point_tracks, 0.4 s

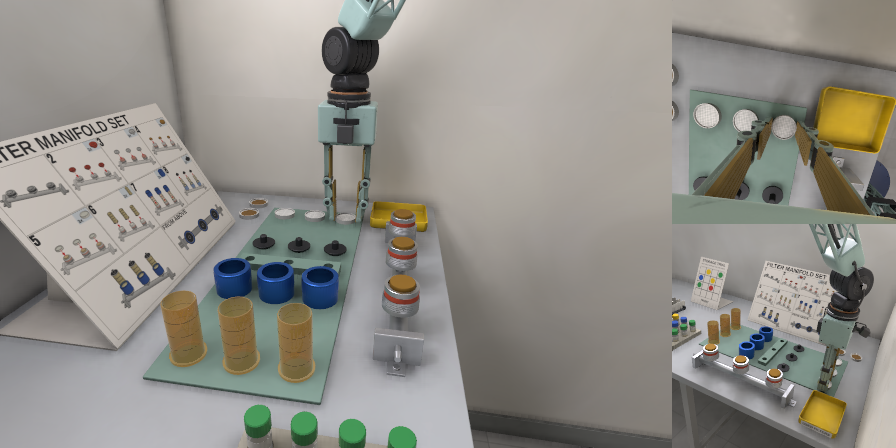R 23 -34 905, -1 90 43, 99 7 -12, 47. Camera 389, 2 -90 -43
0: (346.3, 158.4, 0.854)
1: (330.7, 207.6, 0.910)
2: (359.4, 209.5, 0.901)

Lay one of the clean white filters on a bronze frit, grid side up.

0: (349.1, 151.1, 0.841)
1: (333.5, 201.5, 0.896)
2: (361.5, 203.4, 0.888)
